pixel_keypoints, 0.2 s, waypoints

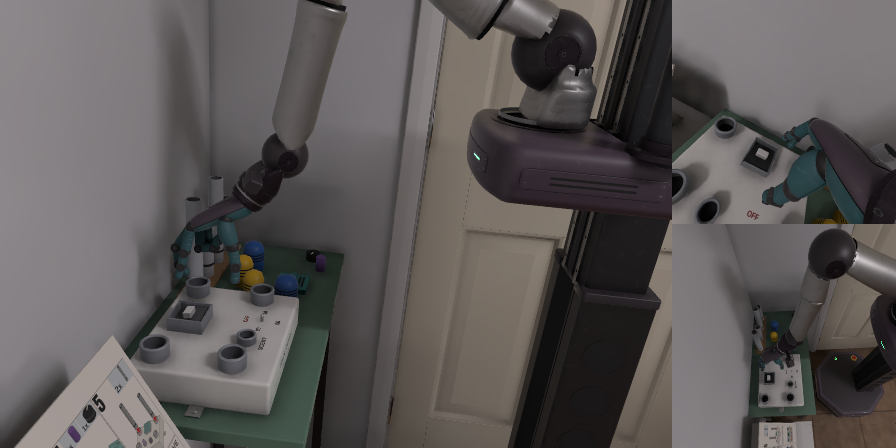R -215 81 921, -9 98 18, -99 -10 6, 76, tips 16 0 125, 21 95 127, 6 88 125, -10 41 66, -22 39 60. Base. Camera 584, 8 -92 -38

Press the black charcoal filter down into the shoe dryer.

R375465500406576499338565501t499488498i503511497m501517500r500500500l501500500 B500500500
